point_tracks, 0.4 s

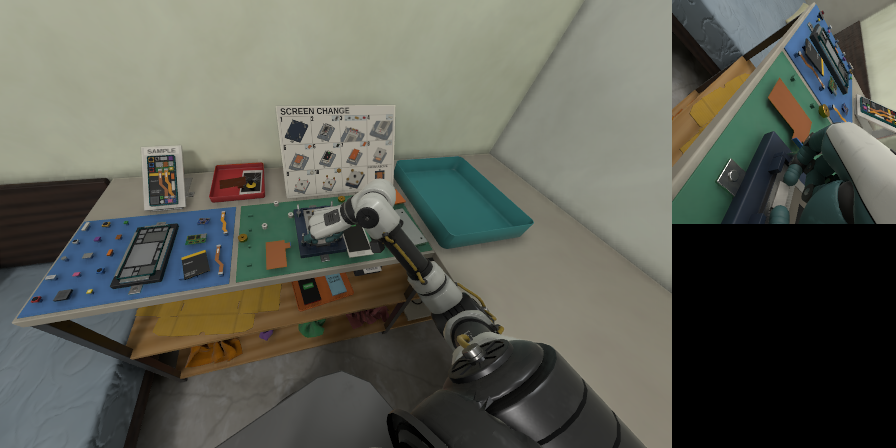R -43 49 634, -19 43 88, -96 9 -25, 10, tips 17 29 107, 18 64 108, 6 44 66, -10 42 59, -22 41 54. Base. Head -32 40. Camera 522, 7 -68 -73
0: (326.4, 222.0, 0.528)
1: (325.0, 239.8, 0.638)
2: (314.6, 240.9, 0.630)
3: (0.017, 0.029, 0.107)
4: (0.018, 0.064, 0.108)
5: (0.006, 0.044, 0.066)
6: (-0.010, 0.042, 0.059)
7: (-0.022, 0.041, 0.054)
base: (0.000, 0.000, 0.000)
head: (-0.551, 0.698)

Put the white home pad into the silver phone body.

0: (326.5, 222.1, 0.528)
1: (325.6, 239.8, 0.638)
2: (314.1, 241.0, 0.630)
3: (0.017, 0.026, 0.108)
4: (0.018, 0.067, 0.108)
6: (-0.010, 0.041, 0.060)
7: (-0.021, 0.040, 0.054)
head: (-0.548, 0.698)
